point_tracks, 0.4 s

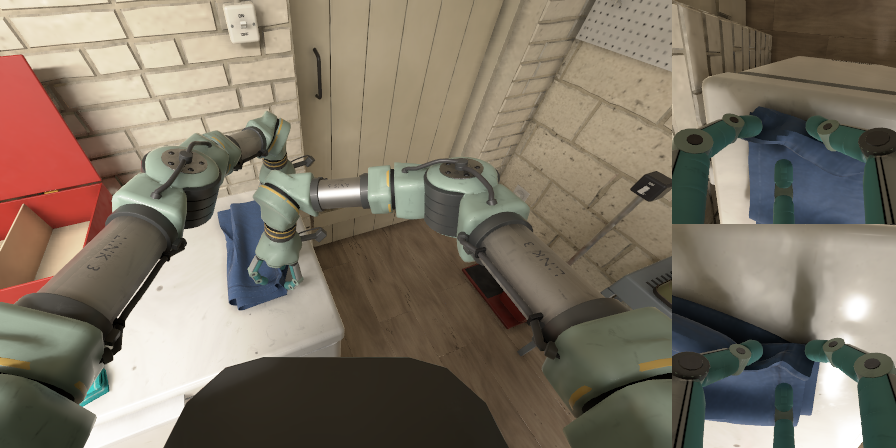R -132 119 658, -16 70 70, -11 69 -71, 44, tips 0 -30 146, 26 15 147, -27 15 147. L -157 -76 829, -7 51 86, 82 52 -24, 45, tips 0 31 147, 26 -15 147, -26 -15 146. Base. Head 0 48. Camera 602, 0 -66 -75
0: (278.8, 240.7, 0.574)
1: (280.7, 263.9, 0.681)
2: (273.6, 287.0, 0.635)
3: (0.000, -0.030, 0.146)
4: (0.026, 0.015, 0.147)
5: (-0.027, 0.015, 0.147)
10: (275.9, 168.7, 0.726)
11: (289.3, 202.2, 0.821)
12: (271.9, 190.9, 0.837)
13: (0.000, 0.031, 0.147)
14: (0.026, -0.015, 0.147)
15: (-0.026, -0.015, 0.146)
base: (0.000, 0.000, 0.000)
head: (0.001, 0.839)

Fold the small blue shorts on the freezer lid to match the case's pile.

0: (278.8, 232.0, 0.553)
1: (280.8, 257.4, 0.660)
2: (273.5, 280.7, 0.614)
5: (-0.026, 0.015, 0.147)
10: (272.1, 160.2, 0.698)
11: (286.5, 195.9, 0.793)
12: (268.5, 184.4, 0.809)
13: (0.000, 0.030, 0.147)
14: (0.027, -0.016, 0.147)
15: (-0.026, -0.016, 0.146)
